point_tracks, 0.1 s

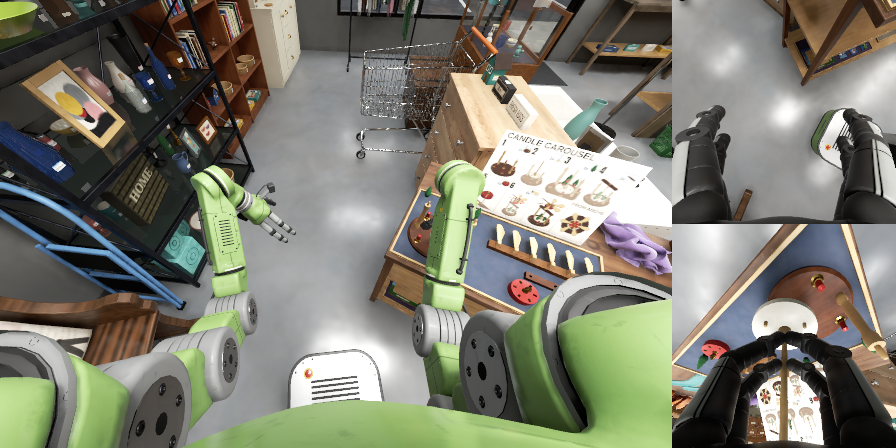R 347 17 678, 36 42 83, -37 -76 54, 0, tips 18 -5 146, 18 8 146, -18 10 147, -18 -10 147. L -193 -11 752, 39 32 86, 56 66 -50, 126, tips 18 74 147, 18 -74 147, -18 -74 147, -18 74 147. Base. Camera 739, 0 -57 -82
0: (452.6, 210.3, 0.578)
1: (451.7, 231.2, 0.673)
2: (447.4, 226.1, 0.684)
3: (0.018, -0.005, 0.146)
4: (0.018, 0.008, 0.146)
5: (-0.018, 0.010, 0.147)
6: (-0.018, -0.010, 0.147)
10: (251.8, 205.9, 0.649)
11: (287.2, 234.6, 0.716)
12: (268.5, 206.0, 0.788)
13: (0.018, 0.074, 0.147)
14: (0.018, -0.074, 0.147)
15: (-0.018, -0.074, 0.147)
16: (-0.018, 0.074, 0.147)
base: (0.000, 0.000, 0.000)

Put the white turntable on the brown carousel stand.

0: (449.1, 207.6, 0.583)
1: (448.5, 227.0, 0.680)
2: (443.8, 222.3, 0.690)
3: (0.018, -0.002, 0.144)
4: (0.018, 0.004, 0.145)
5: (-0.018, 0.004, 0.145)
6: (-0.018, -0.004, 0.145)
10: (251.8, 206.0, 0.648)
11: (287.2, 234.6, 0.715)
12: (268.5, 206.0, 0.788)
base: (0.000, 0.000, 0.001)
